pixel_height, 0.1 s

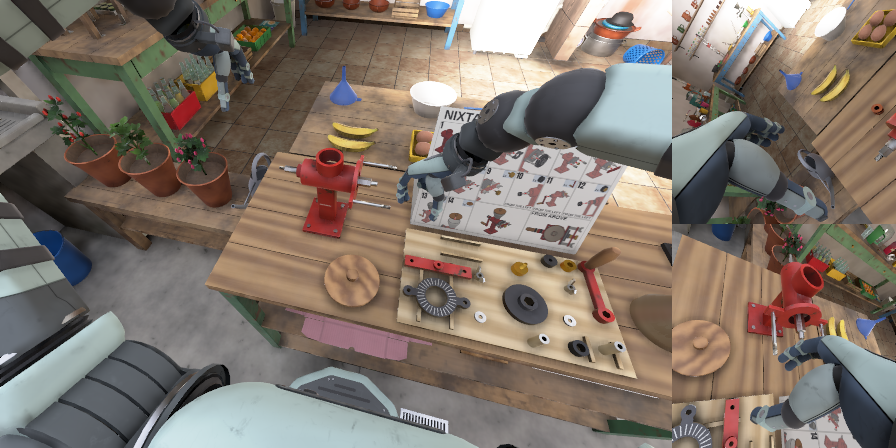R 153 382 310, 5 97 -25, -56 23 79, 58, tips 12 5 105, 20 76 106, 5 76 105, -8 34 55. L -184 261 486, 0 100 0, -23 0 -97, 81, tips 13 10 103, 18 -89 104, 3 -89 105, -11 -90 102. Base. Camera 607, 0 82 57, 100 0 0

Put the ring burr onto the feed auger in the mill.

R421226197508475505501t500498500i500499500m500499500r500500501 L236090346
